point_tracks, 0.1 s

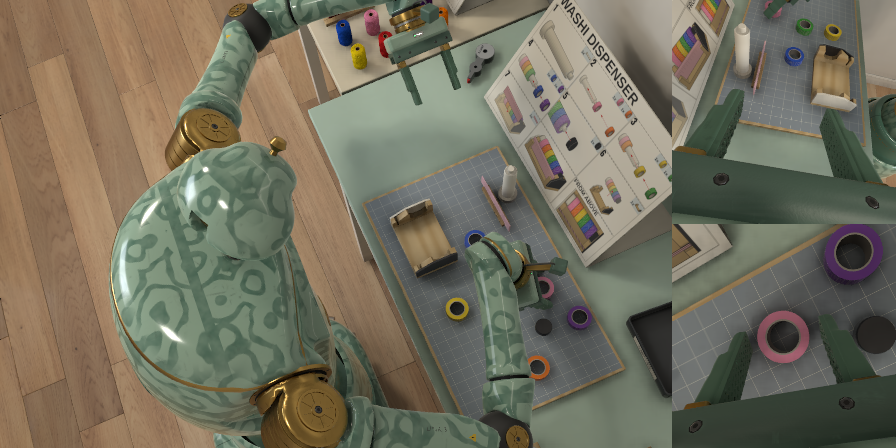R 376 116 1480, 58 27 77, 12 90 -41, 58. L 184 -245 1480, 37 91 17, -92 38 -4, 66. Base. Camera 1469, -13 -40 -91
0: (513.2, 271.3, 1.388)
1: (535.3, 266.5, 1.496)
2: (544.8, 306.3, 1.464)
10: (411.9, 27.5, 1.459)
11: (413.7, 98.7, 1.478)
12: (456.7, 80.9, 1.482)
base: (0.000, 0.000, 0.000)

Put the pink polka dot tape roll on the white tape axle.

0: (512.4, 272.2, 1.393)
1: (534.5, 267.2, 1.501)
2: (544.0, 306.8, 1.469)
10: (411.8, 27.5, 1.460)
11: (413.7, 98.6, 1.478)
12: (456.6, 80.9, 1.482)
